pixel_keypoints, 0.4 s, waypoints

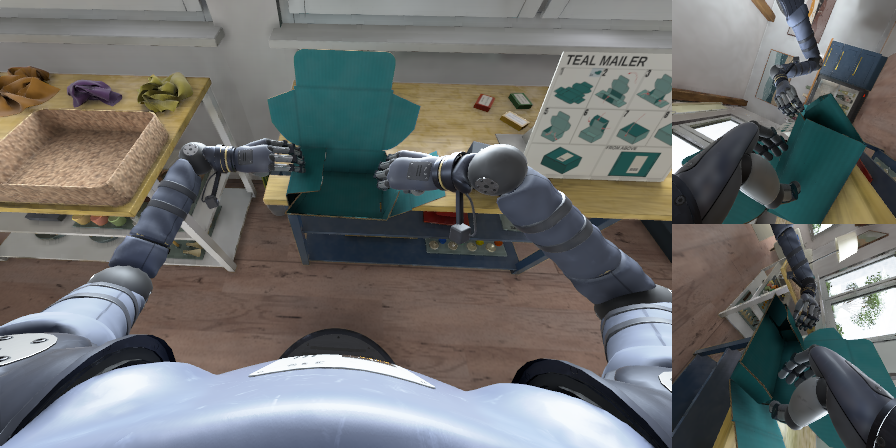R 137 -84 554, 4 2 100, -97 -22 4, 35, tips 15 22 124, 21 72 125, 4 71 125, -13 72 121, -28 74 109. L -109 -138 620, 73 1 68, -68 3 73, 47, tips 15 -16 124, 21 -79 125, 4 -78 125, -13 -78 122, -27 -80 109. Base. Head 3 59. Camera 1288, 0 -52 -85

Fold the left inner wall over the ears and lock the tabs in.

R568450581564464565548459564t500506500i500493500m500491500r500492500l500490500 L412408509451423500462418519t499500501i501514498m500500500r500500500l500500500 B500500500
